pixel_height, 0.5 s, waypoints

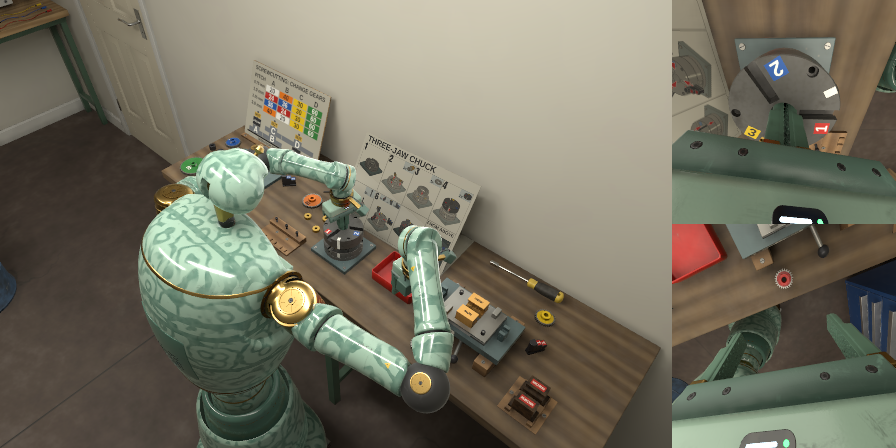R 150 999 723, -1 100 -1, 61 0 -80, 104. L -15 1109 1093, 1 100 3, -84 2 -54, 3. Base. Camera 1212, -2 71 71, 100 3 0

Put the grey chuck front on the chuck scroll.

R411303213500500500500 L342227103501500500517 B500500500
